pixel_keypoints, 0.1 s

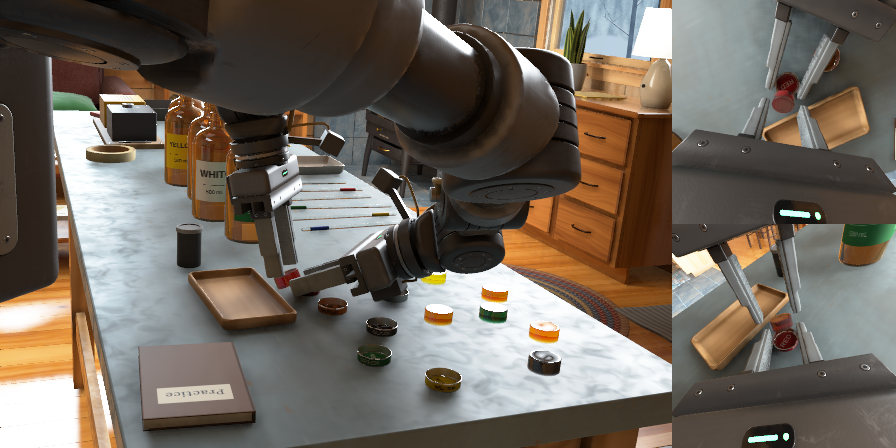R -33 68 973, -87 29 41, 35 -23 91, 34. L -66 45 975, 16 96 22, -27 25 -93, 40. Camera 347, 6 -96 -27

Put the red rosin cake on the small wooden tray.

R560542500464592502479574498 L428418502437573502453551502
